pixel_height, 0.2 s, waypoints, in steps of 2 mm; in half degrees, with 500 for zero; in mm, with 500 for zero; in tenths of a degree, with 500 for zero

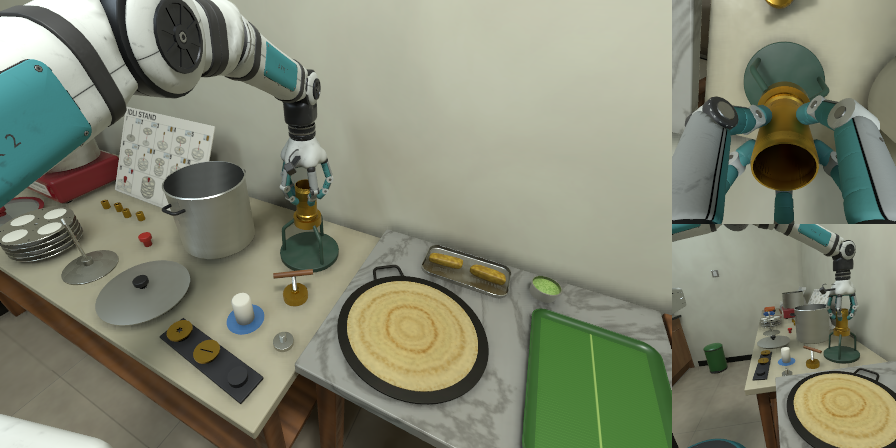R -75 428 709, 0 100 0, -41 0 91, 48, tips 0 -32 147, 31 -11 148, 19 26 148, -19 26 147, -30 -10 148. Base. Camera 1383, 0 59 81, 100 0 0

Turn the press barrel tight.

R305193477500550500485t500506497i491503496m495495496r503496497l509503496
